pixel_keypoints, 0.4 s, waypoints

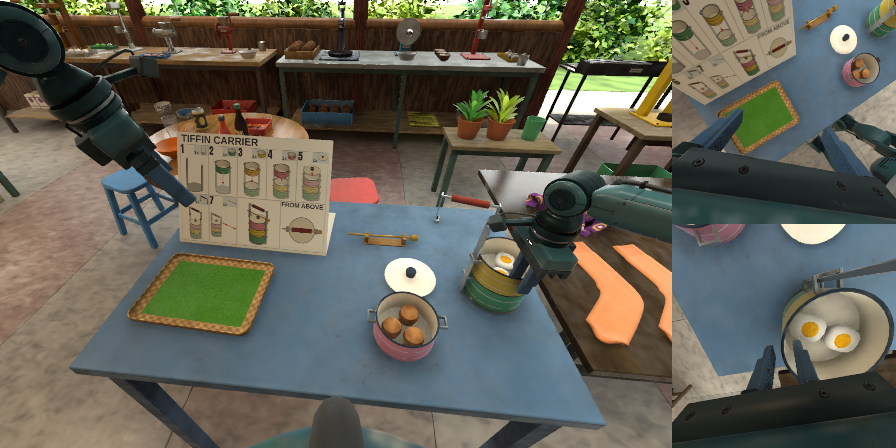R 367 114 573, 1 77 64, 6 -64 77, 26. L -255 -67 449, 31 56 77, 64 48 -60, 109. Base. Head 0 40. Camera 1389, 0 -77 -64

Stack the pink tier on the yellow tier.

R715494440691582447680555450 L266337500 B500500500 E500500
